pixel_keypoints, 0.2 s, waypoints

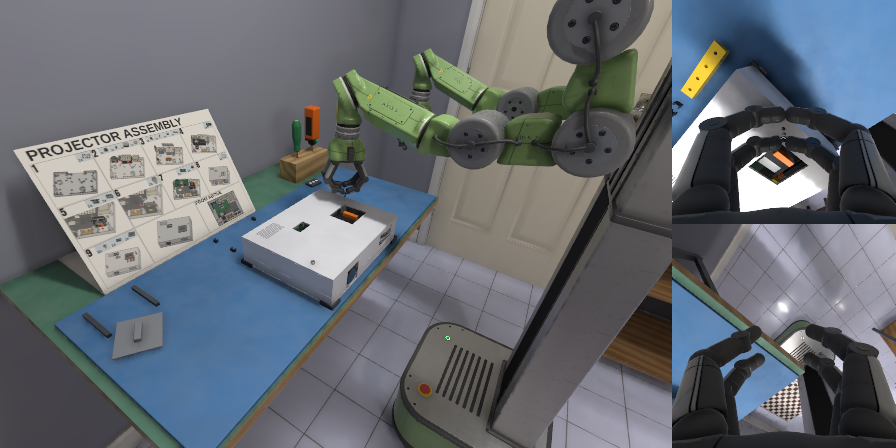R 265 -279 1181, -6 85 53, 97 -7 22, 47, tips 18 -32 147, 18 32 147, -18 31 146, -18 -32 147. L 19 -89 905, -6 84 53, 98 -7 21, 0, tips 18 8 130, 18 -6 130, -18 -10 132, -18 9 131. Base. Camera 506, 6 -84 -53

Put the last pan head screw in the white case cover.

R580327499564380499584379501t500501500m500500500r500500500 L509388505511451506501453504t500500500i500500500m500504498r500496498 B500499500
